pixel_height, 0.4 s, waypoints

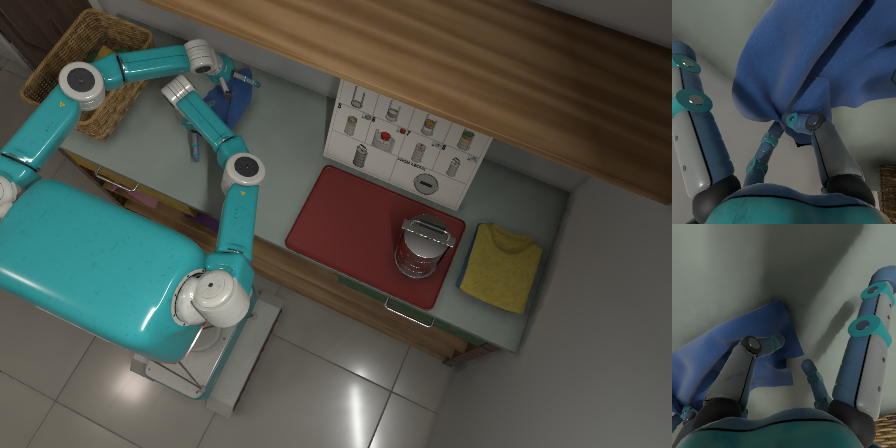R -385 1290 761, 7 100 6, -98 6 21, 35, tips 0 -9 124, 95 0 109, 0 40 123, -95 0 109. L -322 1262 939, 17 90 40, -37 44 -82, 0, tips 0 6 122, 96 0 108, 0 -8 122, -96 0 109. Base. Camera 1330, 0 94 34, 100 0 0

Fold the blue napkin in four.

R205131039498520504499i501500498m500500500r499500498 L230074068500500500499t500496498i500500500m500506497r500500500
